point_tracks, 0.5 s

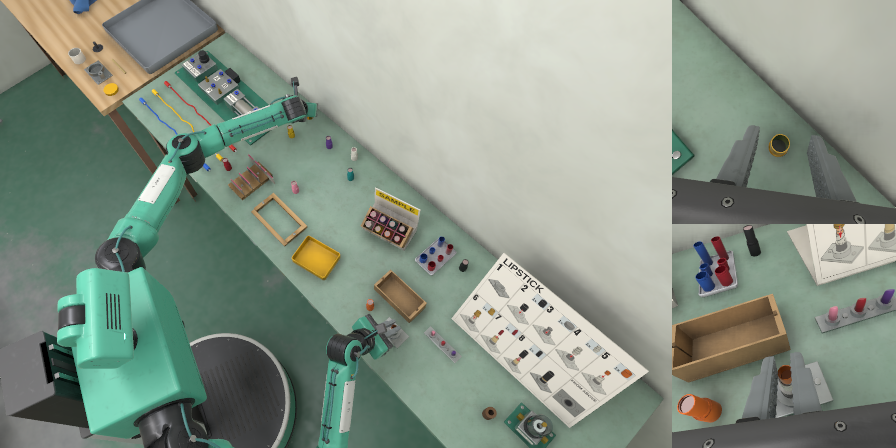R 165 295 1421, 69 -14 71, 55 73 -40, 13. L -105 -426 1817, 18 -24 95, 98 13 -15, 46. Base. Camera 1490, -7 -45 -89
0: (365.4, 338.3, 1.336)
1: (389.0, 320.8, 1.427)
2: (396.0, 330.2, 1.414)
10: (298.4, 107.9, 1.703)
11: (315.2, 108.1, 1.812)
12: (297.9, 106.3, 1.822)
base: (0.000, 0.000, 0.000)

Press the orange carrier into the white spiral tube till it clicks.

0: (365.4, 338.9, 1.343)
1: (390.2, 323.3, 1.432)
2: (394.4, 329.0, 1.424)
